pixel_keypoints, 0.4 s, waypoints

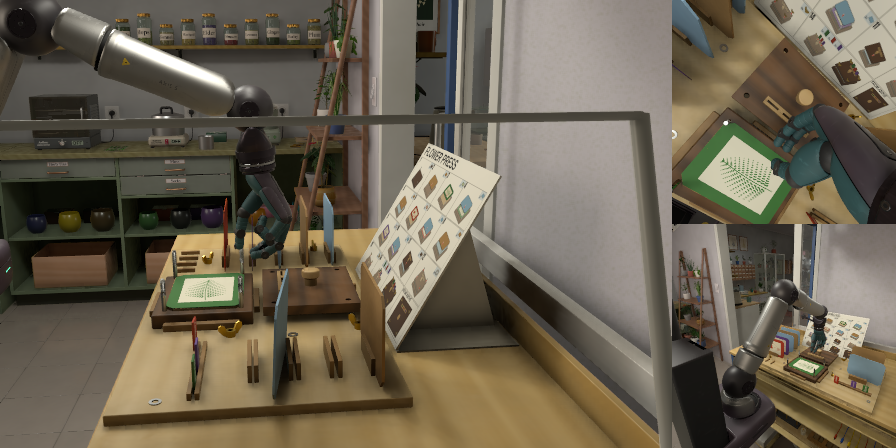R -151 39 1202, -50 85 13, 84 46 28, 15, tips 15 32 124, 24 62 125, 6 62 125, -10 41 62, -21 39 57. Base. Camera 427, -1 -97 -23

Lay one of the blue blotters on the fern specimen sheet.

R446439502403521502424537503t500495500i500505500m500504499r500500503l500500501
